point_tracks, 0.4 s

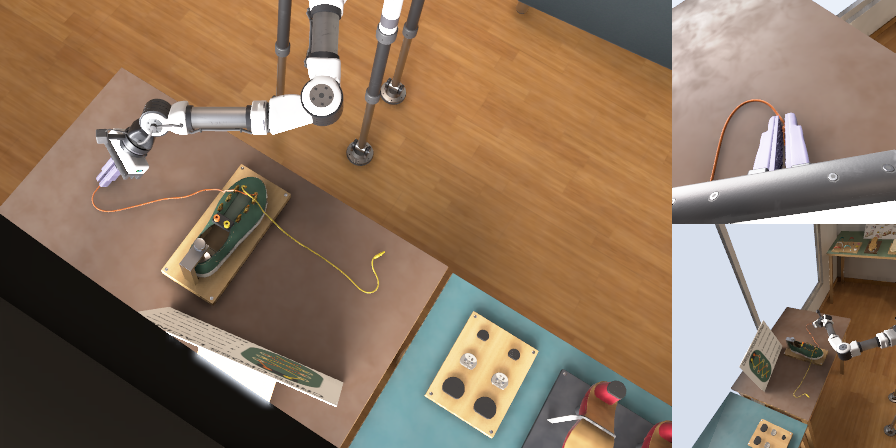R -537 -103 1796, -66 58 48, -51 -81 27, 5. Base. Camera 1699, 8 -35 -93
0: (130.8, 146.2, 1.739)
1: (105.5, 182.9, 1.793)
2: (100.8, 174.1, 1.800)
base: (0.000, 0.000, 0.000)

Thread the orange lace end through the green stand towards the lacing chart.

0: (138.9, 138.6, 1.713)
1: (111.5, 174.4, 1.767)
2: (108.1, 167.2, 1.773)
